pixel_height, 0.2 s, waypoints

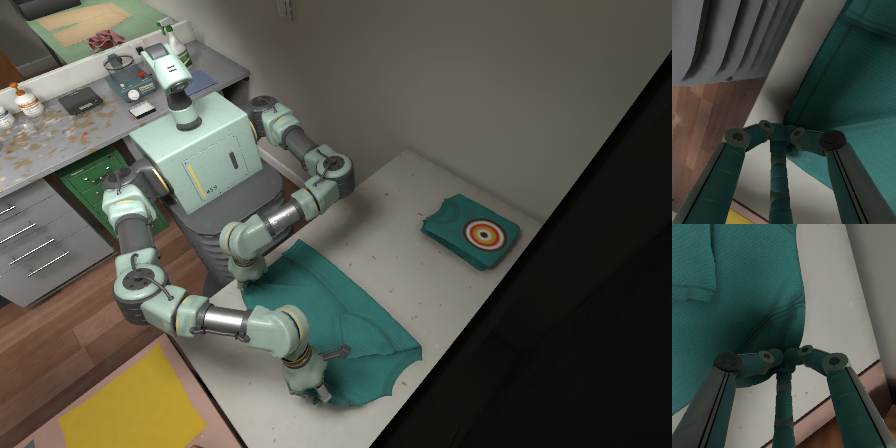R -88 841 188, 18 96 -22, -31 -16 -94, 2, tips 0 -9 142, 8 4 142, -8 5 142. L -293 860 490, -19 97 13, 96 15 25, 0, tips 0 6 144, 7 0 141, 1 -8 141. Base. Camera 901, -4 78 62, 100 6 0

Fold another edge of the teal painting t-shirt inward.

R321384077497501502516t500520487i474486478m527485477 L249275047496499503528t500476482i472512476m520519477
